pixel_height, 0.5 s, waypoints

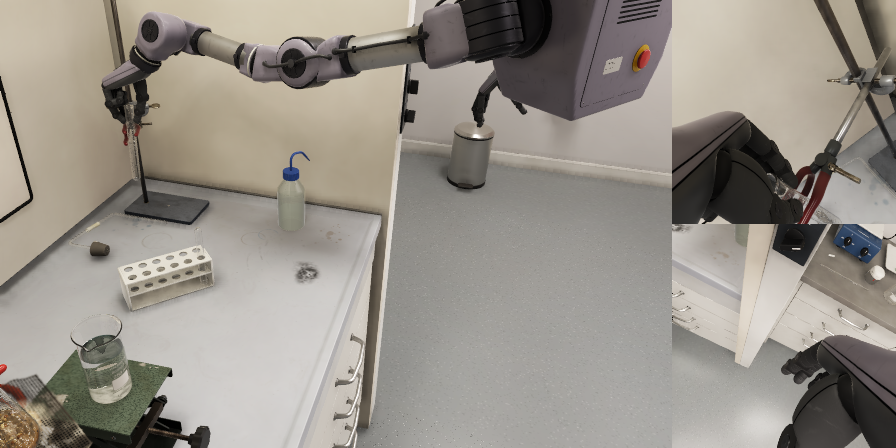R 461 550 1448, 38 89 -24, -83 45 34, 96, tips 15 -12 123, 26 105 124, 5 106 125, -16 106 122, -40 102 103. L -448 489 1213, -3 100 -7, 97 1 -24, 11, tips 15 -31 124, 21 -56 125, 5 -58 125, -11 -40 59, -27 -38 55. Base. Camera 822, 2 53 85, 100 -3 0

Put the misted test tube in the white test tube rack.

R500115272500500500500 L126093384500500500489t501483494i499508497m500510496r500499497l500498497
